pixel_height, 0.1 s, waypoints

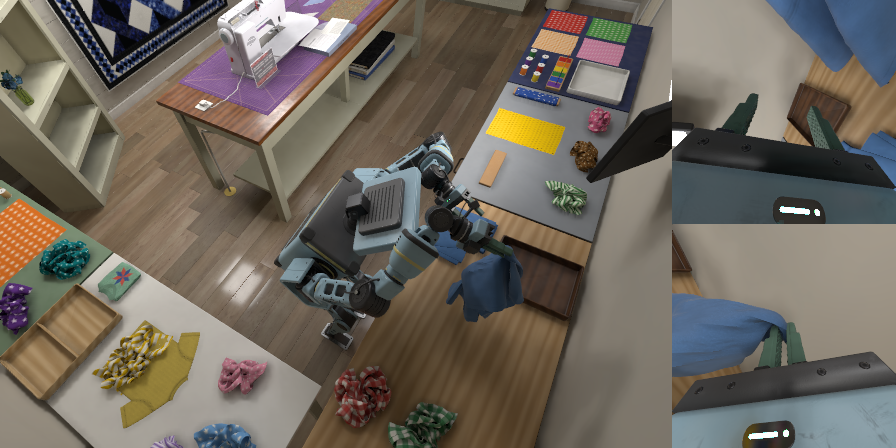R 398 942 525, 87 32 -38, 27 -95 -18, 9. L 407 1148 792, 68 41 -61, -42 90 13, 69. Base. Camera 1576, -6 82 56, 100 8 0

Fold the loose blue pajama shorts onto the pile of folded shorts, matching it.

R502250633501481501497 L473216417488507513500 B500500500
